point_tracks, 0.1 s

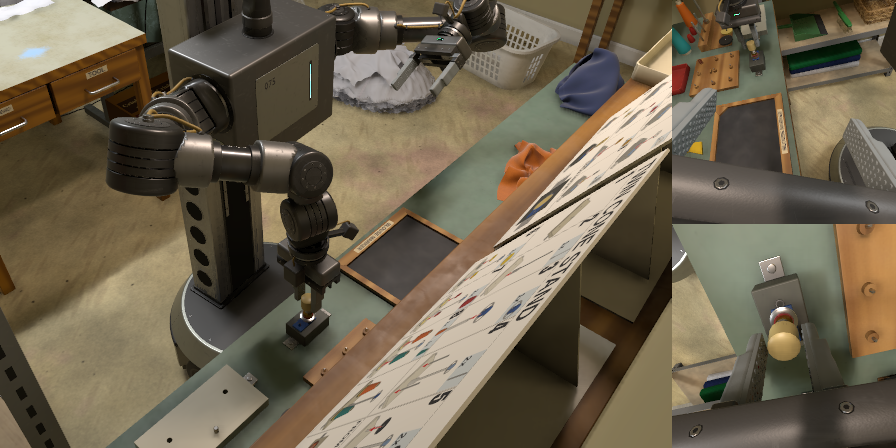R -51 137 1159, -4 73 68, 73 48 -48, 31. L 164 -283 1301, -60 78 -17, -56 -26 78, 110. Base. Camera 980, 4 -73 -68
0: (307.4, 251.9, 1.078)
1: (297.1, 290.6, 1.171)
2: (317.0, 305.8, 1.147)
10: (448.5, 42.2, 1.321)
11: (394.9, 82.2, 1.352)
12: (436.9, 88.1, 1.250)
base: (0.000, 0.000, 0.000)

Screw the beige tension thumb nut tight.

0: (308.0, 252.1, 1.078)
1: (293.6, 295.2, 1.163)
2: (320.5, 301.3, 1.155)
10: (448.4, 42.1, 1.322)
11: (394.9, 82.1, 1.352)
12: (436.8, 88.0, 1.251)
